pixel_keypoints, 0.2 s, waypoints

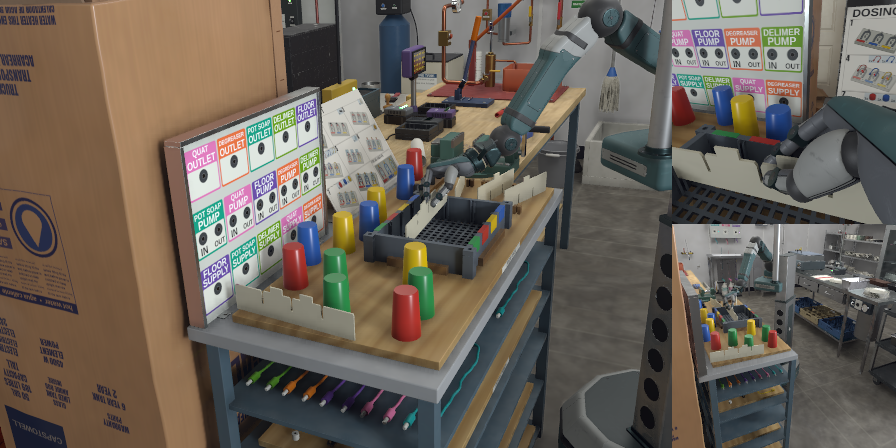R 227 -55 1656, -38 88 -27, -88 -26 41, 0, tips 16 39 124, 23 53 126, 7 52 125. Base. Camera 689, -5 -93 -37

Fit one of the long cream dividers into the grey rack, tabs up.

R610405502597471502589468502t502512496i499494498m499494497 B500500500
